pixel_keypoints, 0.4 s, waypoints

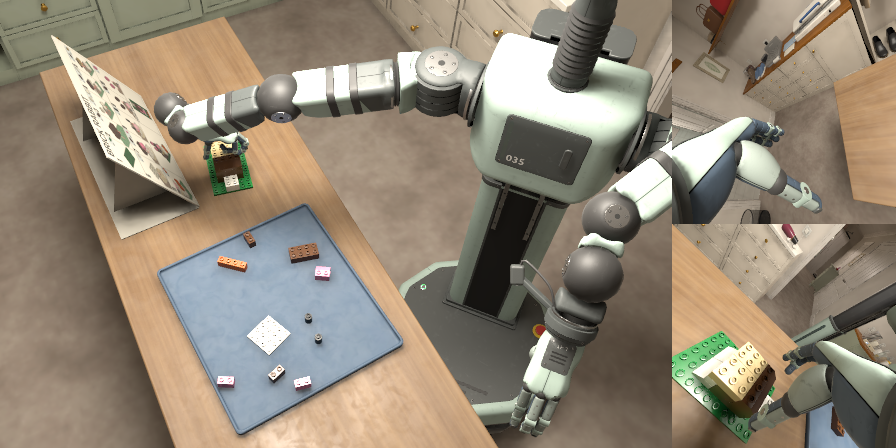R -258 -169 1569, -2 57 82, 96 -21 17, 71, tips 12 -6 104, 18 86 105, 4 69 103, -8 34 55. L 265 231 927, 0 57 82, 41 -75 52, 81, tips 13 10 103, 18 -89 104, 3 -89 105, -11 -90 102. Base. Camera 1280, 0 -58 -82

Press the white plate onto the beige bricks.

R383337501373396501407387500t500496499i496502499m501468463r500500500 L713694500699701500680797500 B500500500
